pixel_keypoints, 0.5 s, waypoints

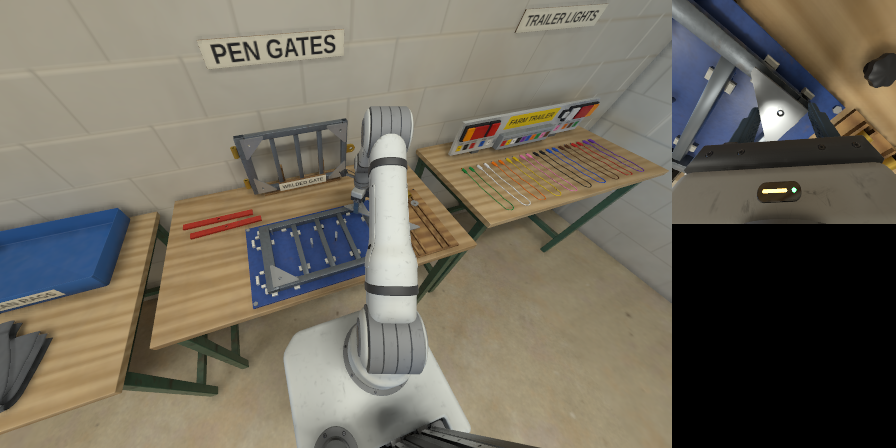R 105 -84 1008, 0 64 77, 45 -69 57, 69. Base. Camera 776, 0 -63 -78

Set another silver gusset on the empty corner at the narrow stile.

R525442507518480510525465502 B500500500
